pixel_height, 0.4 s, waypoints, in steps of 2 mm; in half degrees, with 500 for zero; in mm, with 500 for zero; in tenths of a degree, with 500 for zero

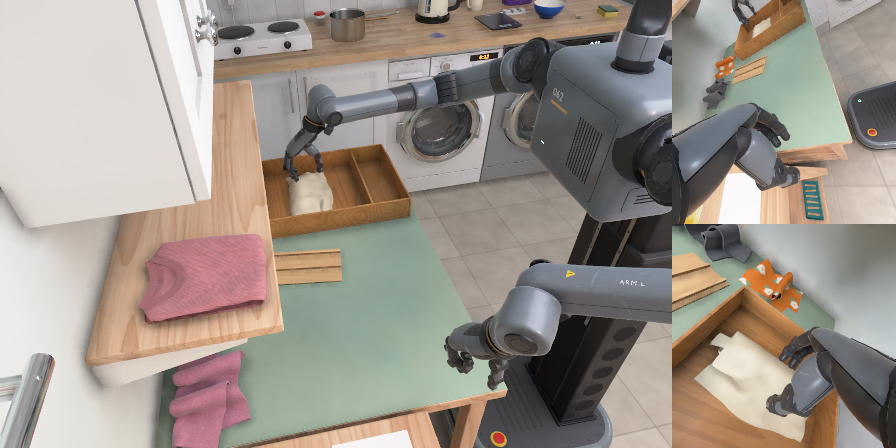R -121 771 1168, 21 98 2, -97 21 -12, 55, tips 16 11 124, 27 83 125, 6 83 125, -16 83 121. L 215 736 465, 12 98 -17, 57 -21 -80, 43, tips 17 -17 124, 26 -77 125, 6 -76 125, -13 -40 67. Base. Camera 1699, -3 64 77, 100 5 0

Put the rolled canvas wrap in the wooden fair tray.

R308172462500498500495t500503500i500498500m500498500r500497500 L477371481501499500499t500500500i500500500m500500500r500500500 B500500500
